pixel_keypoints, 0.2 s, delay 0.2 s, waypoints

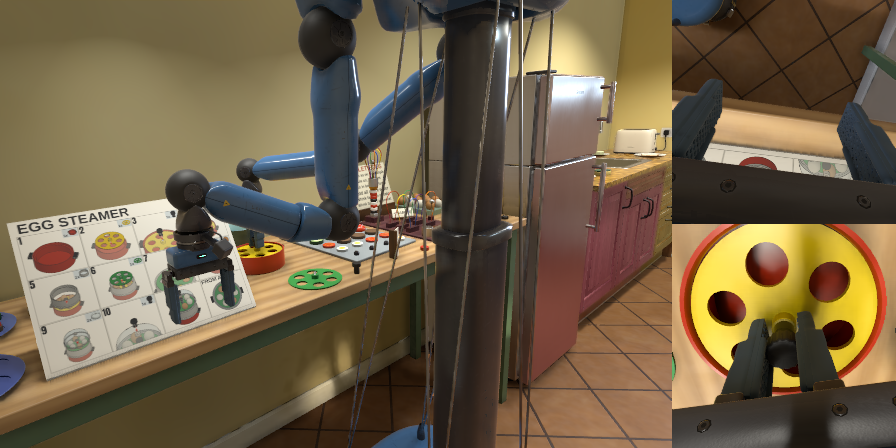R -247 58 1297, 5 97 25, -72 -14 68, 23. L -252 157 794, 4 97 25, -78 19 -60, 94. Base. Camera 446, -5 -97 -25

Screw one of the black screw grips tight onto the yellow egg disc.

R417476502422533507420531497 L360532503336636501394610501 B500500500
